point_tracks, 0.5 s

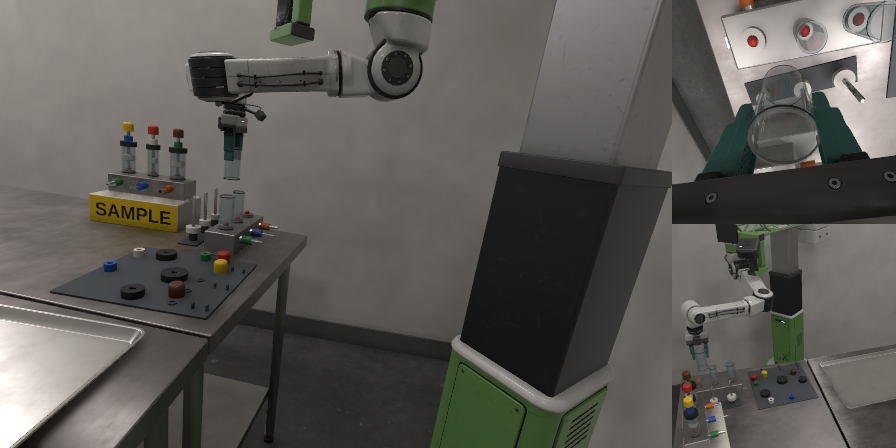R -321 -211 1143, -12 96 24, -12 22 -97, 49. Base. Camera 373, 12 -96 -24
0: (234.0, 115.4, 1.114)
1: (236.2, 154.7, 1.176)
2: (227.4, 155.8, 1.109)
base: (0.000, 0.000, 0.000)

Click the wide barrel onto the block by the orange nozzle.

0: (249.3, 142.3, 1.169)
1: (249.9, 178.6, 1.225)
2: (243.8, 180.6, 1.172)
